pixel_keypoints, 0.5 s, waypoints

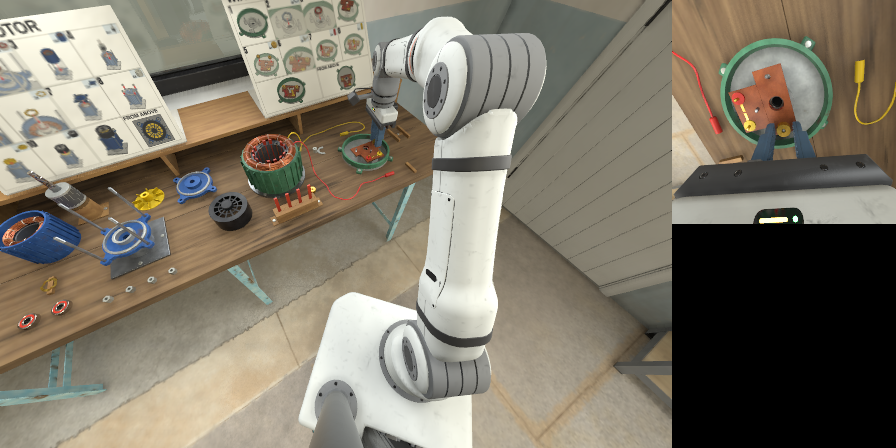R 130 -274 729, 0 54 84, -32 -80 51, 25. Camera 1316, 0 -54 -84

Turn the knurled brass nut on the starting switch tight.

R545318498546376508532370491
